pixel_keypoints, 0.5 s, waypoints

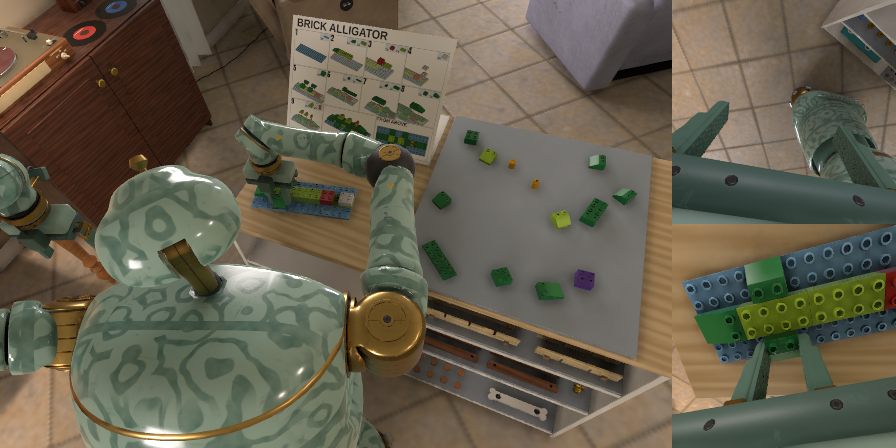R -139 -63 1065, 11 56 82, 97 13 -22, 30. L -503 52 835, 11 56 82, 99 -2 -11, 110. Base. Camera 857, -11 -56 -82

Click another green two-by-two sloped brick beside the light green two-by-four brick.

R433415508440462504448463510 L198485500272538500210539499 B500500500
